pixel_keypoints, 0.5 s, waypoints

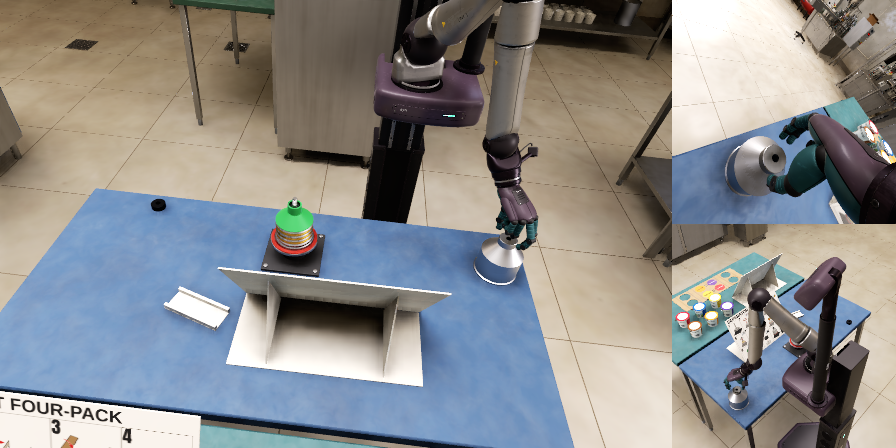R 435 26 1127, -8 73 68, 51 62 -60, 58, tips 15 10 124, 23 83 126, 6 83 125, -10 40 66, -22 39 60. Base. Camera 893, 7 -73 -68

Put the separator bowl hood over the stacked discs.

R687469513657507514683539510t500500500i500500500m500500500r500500500l500500500
